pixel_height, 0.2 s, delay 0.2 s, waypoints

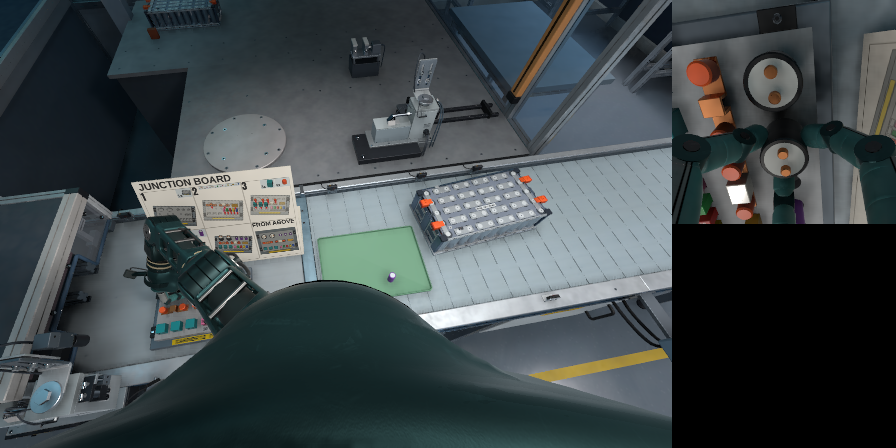R -427 795 245, 0 100 0, 47 0 88, 32, tips 0 -24 152, 21 12 152, -21 12 152. Base. Camera 855, 0 87 50, 100 0 0

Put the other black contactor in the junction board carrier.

R187286060500500500504t500497500i502502500m498501500 B500500500
